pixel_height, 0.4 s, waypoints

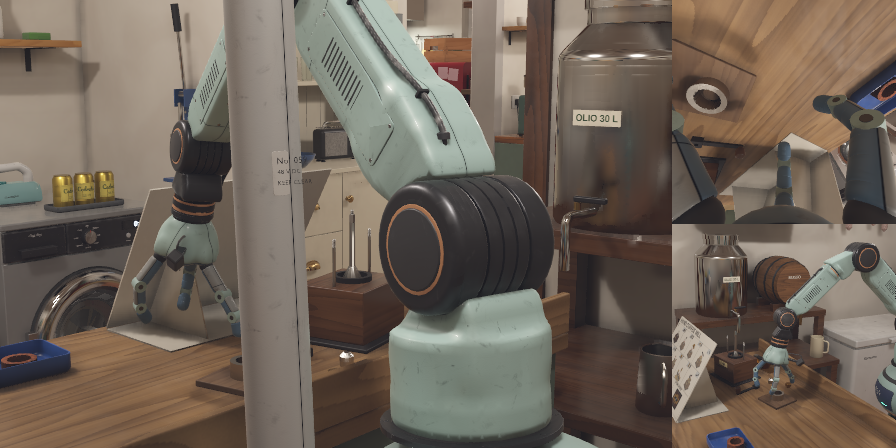R -234 352 1312, -19 97 14, -83 -23 51, 118, tips 0 -112 126, 39 23 147, -39 23 147. Base. Camera 457, 0 17 99, 100 1 0

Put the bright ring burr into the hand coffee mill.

R255319097498500498500t500500500i500500500m500500500 B500500500
